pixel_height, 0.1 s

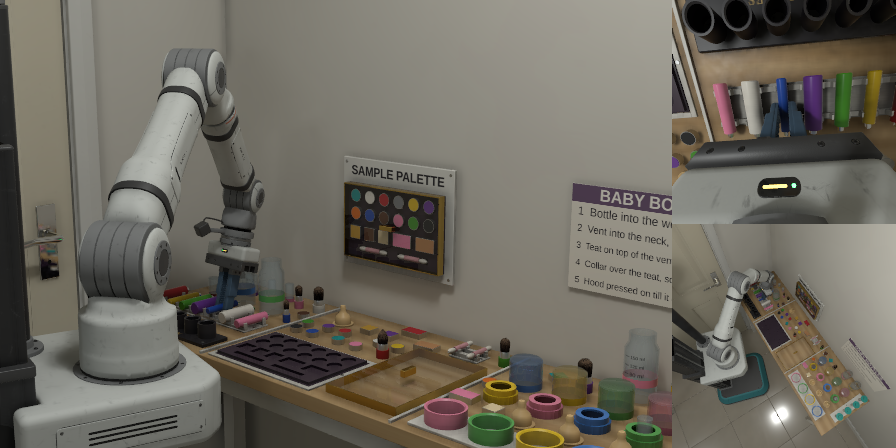R -227 581 1950, -18 97 -18, -73 0 69, 12. Base. Camera 613, 0 21 98, 100 0 0

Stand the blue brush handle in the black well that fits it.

R216287063513496492488 B500500500
